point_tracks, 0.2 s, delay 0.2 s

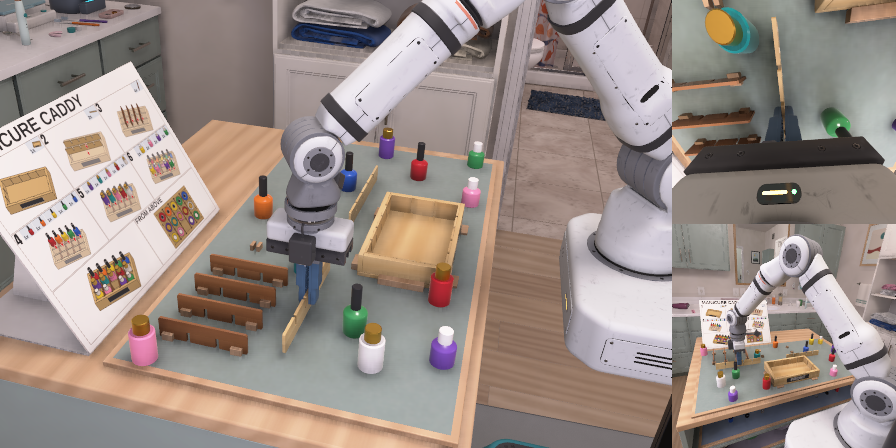R -39 99 949, -4 86 50, 96 17 -22, 3. Base. Camera 601, 4 -87 -50
0: (309.6, 219.8, 0.889)
1: (300.1, 290.8, 0.952)
2: (315.5, 293.9, 0.947)
base: (0.000, 0.000, 0.000)

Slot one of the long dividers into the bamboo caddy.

0: (338.1, 164.9, 0.900)
1: (328.3, 238.7, 0.963)
2: (341.5, 241.1, 0.958)
